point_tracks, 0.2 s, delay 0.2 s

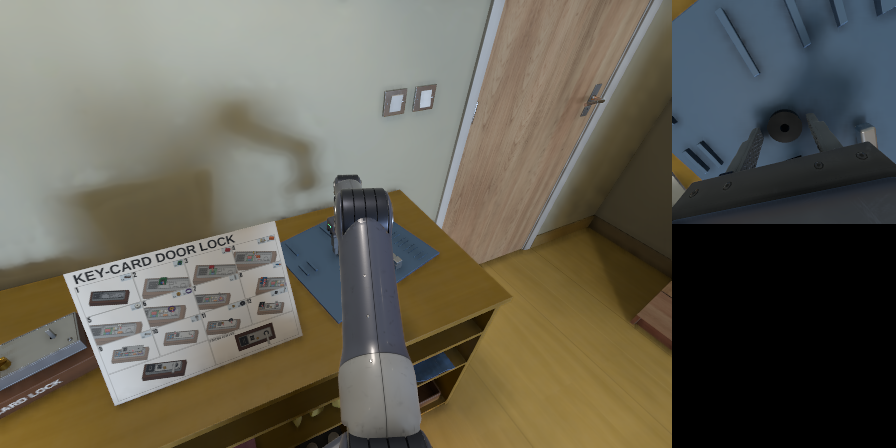R 31 71 1023, 0 77 63, 89 -28 35, 64. Base. Camera 734, 0 -77 -64
0: (345.6, 215.8, 0.947)
1: (332.9, 249.2, 1.008)
2: (356.0, 241.1, 1.038)
base: (0.000, 0.000, 0.000)

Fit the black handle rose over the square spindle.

0: (345.8, 217.2, 0.950)
1: (333.1, 250.5, 1.012)
2: (356.1, 242.4, 1.041)
